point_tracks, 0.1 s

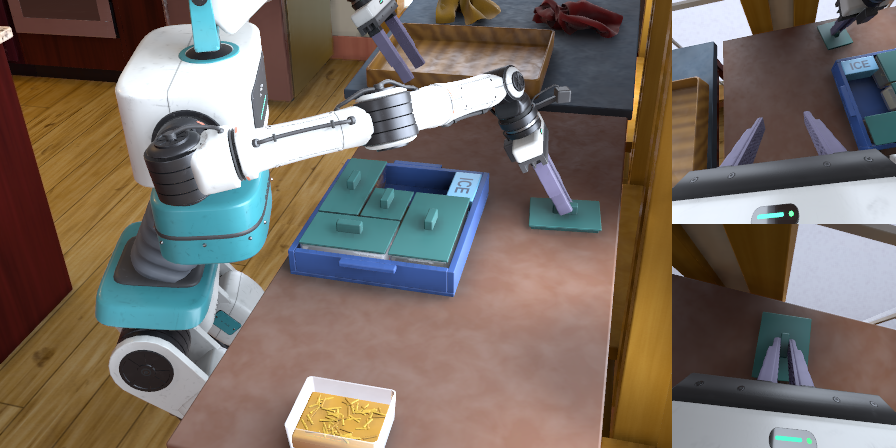R 418 -37 1533, 51 78 36, -22 53 -82, 14. L 160 -328 1759, 57 78 25, -36 51 -78, 73. Base. Camera 839, -6 -85 -53
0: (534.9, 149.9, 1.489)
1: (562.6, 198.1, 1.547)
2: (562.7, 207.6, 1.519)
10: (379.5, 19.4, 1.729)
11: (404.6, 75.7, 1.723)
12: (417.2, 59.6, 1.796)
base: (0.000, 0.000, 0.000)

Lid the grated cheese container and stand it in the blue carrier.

0: (535.2, 144.5, 1.483)
1: (563.0, 195.0, 1.535)
2: (563.1, 200.5, 1.519)
